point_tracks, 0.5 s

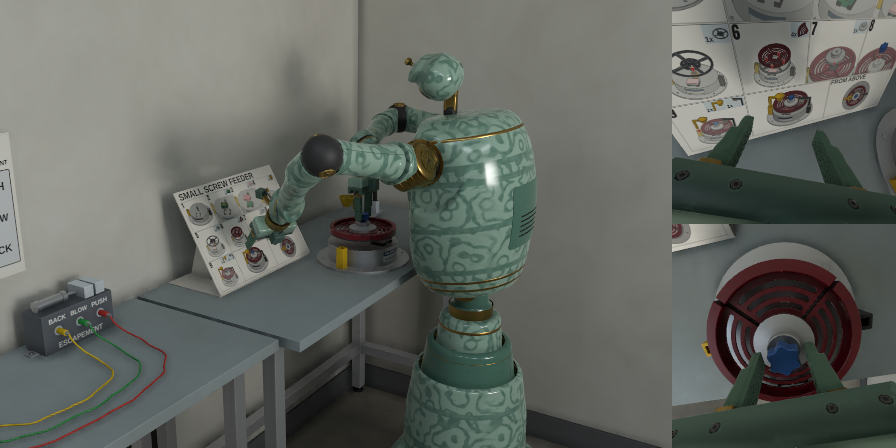R 81 -29 2304, 0 96 29, 50 -25 83, 48. L -201 50 2104, -38 47 80, 86 -14 49, 70. Base. Camera 784, 0 -96 -29
0: (362.6, 174.0, 2.270)
1: (356.8, 215.9, 2.276)
2: (367.4, 210.5, 2.332)
10: (275.1, 220.3, 2.008)
11: (276.2, 238.6, 2.126)
12: (246.2, 243.7, 2.082)
base: (0.000, 0.000, 0.000)

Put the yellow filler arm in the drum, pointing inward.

0: (362.4, 162.7, 2.278)
1: (357.2, 204.5, 2.283)
2: (366.5, 199.2, 2.341)
10: (275.1, 220.2, 2.008)
11: (276.2, 238.5, 2.126)
12: (246.3, 243.6, 2.082)
